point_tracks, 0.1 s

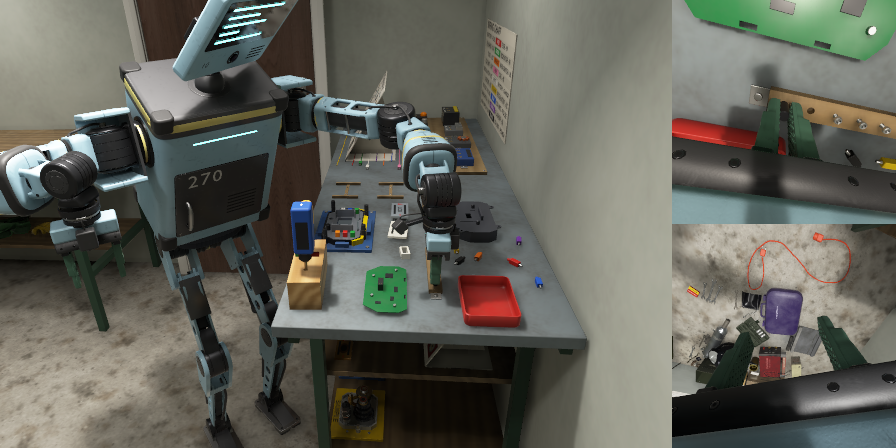R -460 100 982, 5 90 44, 90 -23 37, 70. L 221 117 1125, 3 90 44, 12 -44 89, 10. Base. Camera 650, -4 -89 -44
0: (82.2, 218.8, 0.929)
1: (73.7, 280.5, 0.966)
2: (123.3, 268.0, 0.999)
10: (437.1, 227.1, 1.073)
11: (433.7, 271.7, 1.139)
12: (434.4, 278.9, 1.112)
base: (0.000, 0.000, 0.000)

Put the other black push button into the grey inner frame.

0: (82.4, 218.4, 0.930)
1: (73.9, 280.1, 0.966)
2: (123.4, 267.7, 0.999)
10: (437.5, 221.8, 1.068)
11: (434.2, 267.9, 1.130)
12: (434.8, 272.7, 1.112)
